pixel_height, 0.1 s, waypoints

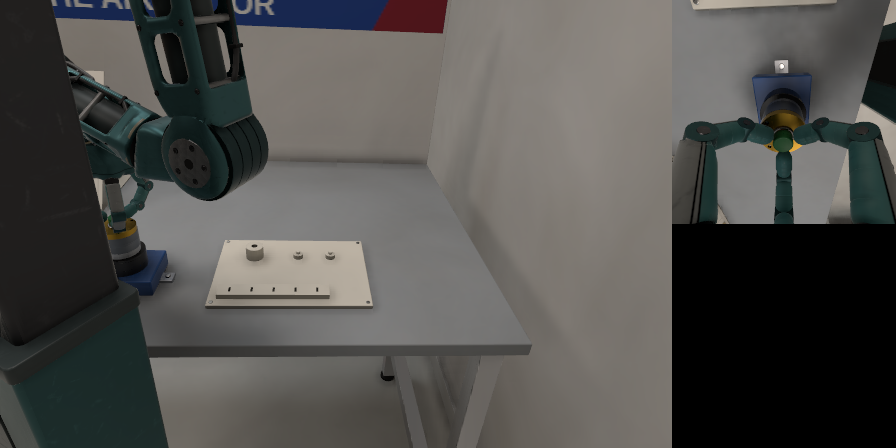R -337 375 638, -5 100 -1, -49 -3 -87, 25, tips 0 -21 134, 18 10 135, -18 10 135. Base. Camera 485, 2 49 87, 100 -4 0

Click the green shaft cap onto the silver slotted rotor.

R115222111500500500504t500499501i502501501m498501501 B501500500
